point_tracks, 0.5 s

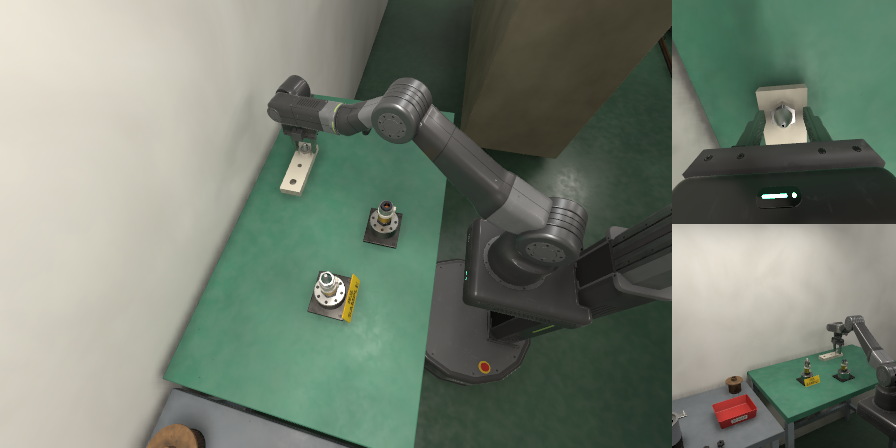R -107 -265 1058, 6 47 88, 97 20 -17, 54. Base. Camera 1683, -6 -48 -88
0: (298.8, 120.3, 0.952)
1: (294.2, 145.2, 1.064)
2: (314.5, 148.5, 1.052)
base: (0.000, 0.000, 0.000)

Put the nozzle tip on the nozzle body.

0: (298.7, 120.4, 0.953)
1: (298.4, 146.0, 1.062)
2: (310.1, 147.9, 1.055)
